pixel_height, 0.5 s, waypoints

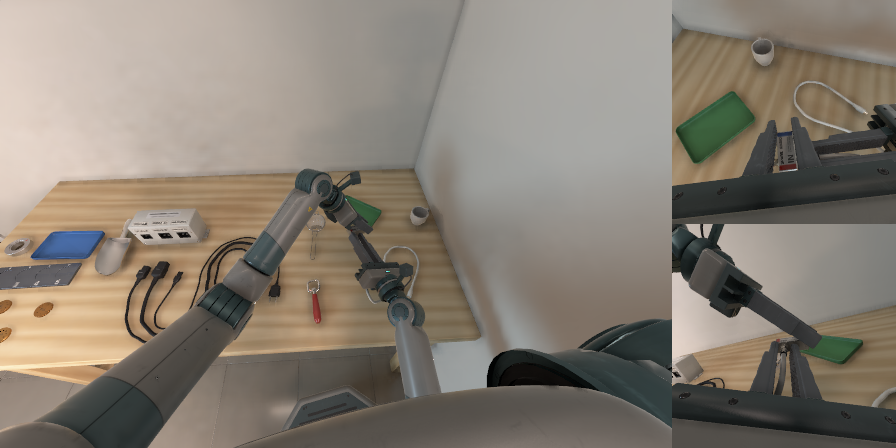R 63 613 449, -40 8 91, 82 48 31, 19. L 93 614 497, 56 81 17, 40 -9 -91, 24. Camera 747, 0 77 63, 100 0 0

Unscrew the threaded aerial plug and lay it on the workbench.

R356237134532494427481 L365225133500500500476
